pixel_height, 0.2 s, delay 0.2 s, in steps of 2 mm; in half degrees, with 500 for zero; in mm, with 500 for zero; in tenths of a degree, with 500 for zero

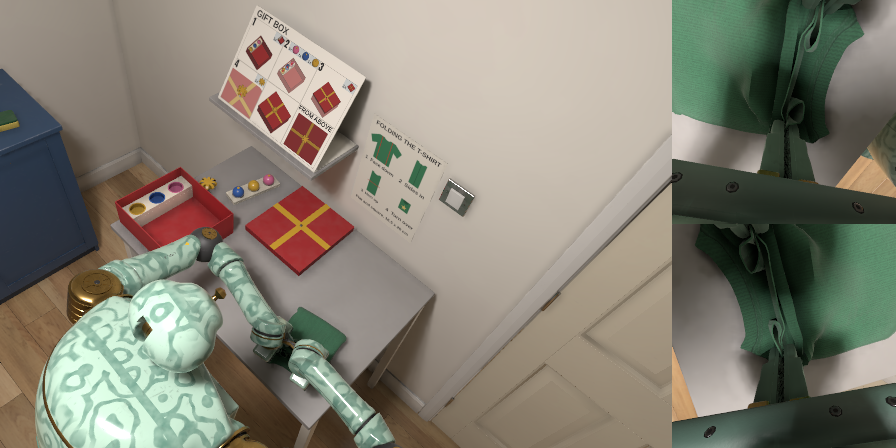R 146 1286 526, 16 96 25, 52 -29 80, 3. L 47 1286 592, 15 96 24, -52 29 -80, 3. Base. Camera 2097, 13 77 63, 99 -16 0

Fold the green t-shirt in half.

R310372405500500501514 L276347404501500500514 B500500500
